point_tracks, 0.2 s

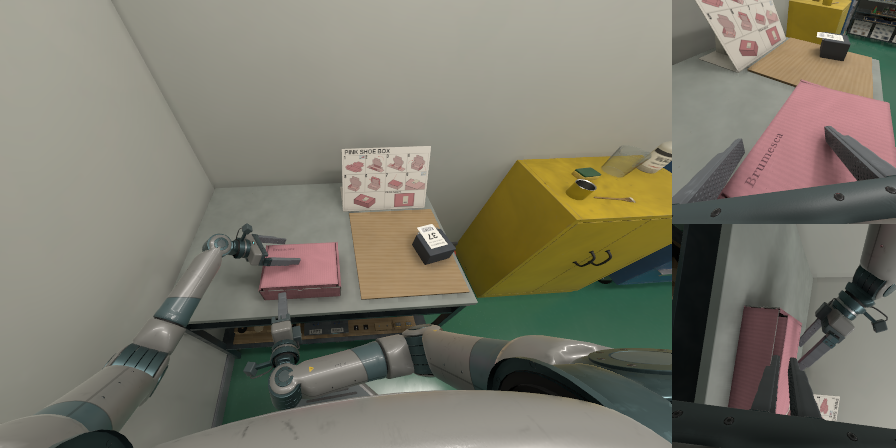R -170 242 718, -23 -45 86, -3 -88 -47, 14. L -182 104 872, 72 12 68, 55 50 -67, 124. Base. Head -8 50. Camera 835, 0 -64 -77
0: (283.1, 330.8, 0.614)
1: (282.6, 302.2, 0.726)
2: (281.1, 294.5, 0.710)
10: (258.8, 248.2, 0.791)
11: (296.2, 261.1, 0.824)
12: (281.2, 239.6, 0.921)
base: (0.000, 0.000, 0.000)
head: (-0.141, 0.873)

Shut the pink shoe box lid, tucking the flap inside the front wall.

0: (283.0, 330.9, 0.614)
1: (282.6, 302.1, 0.726)
2: (281.1, 294.5, 0.710)
10: (259.2, 251.7, 0.793)
11: (296.5, 263.4, 0.832)
12: (281.0, 239.6, 0.921)
